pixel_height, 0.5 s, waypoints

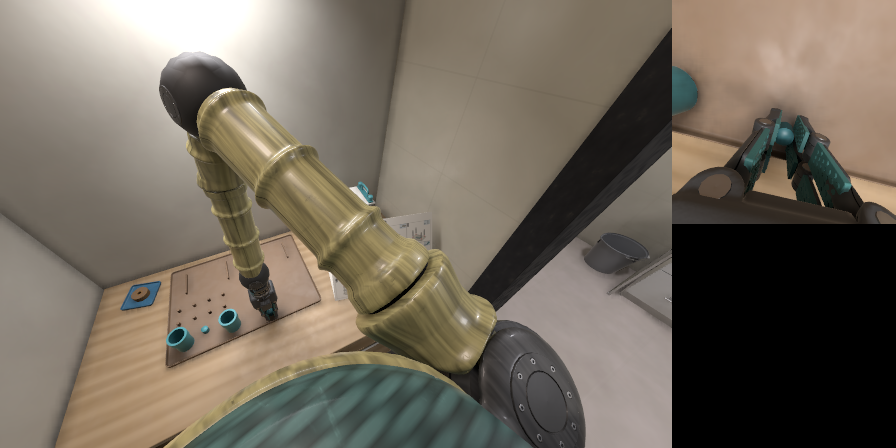R -245 803 386, 0 100 0, 90 0 44, 18. Base. Head -36 43. Camera 829, 0 68 73, 100 0 0

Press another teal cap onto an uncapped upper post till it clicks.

R266304070500500500482 B500500500 E501500
